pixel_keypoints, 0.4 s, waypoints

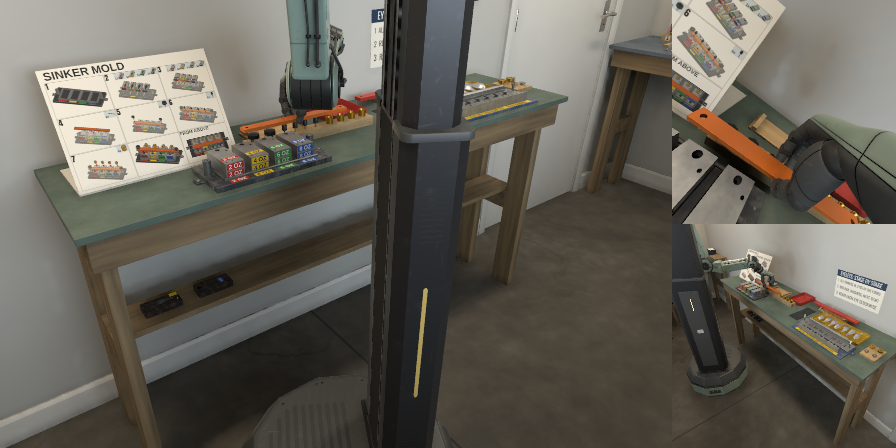R -114 -305 1500, -2 85 52, -57 -44 70, 22, tips 19 36 148, 30 77 150, 7 77 149, -13 52 68. Base. Camera 1420, -1 -87 -49

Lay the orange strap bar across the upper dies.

R450280437452349447447343440t503530489i498484495m500485494r500500500 B500500500
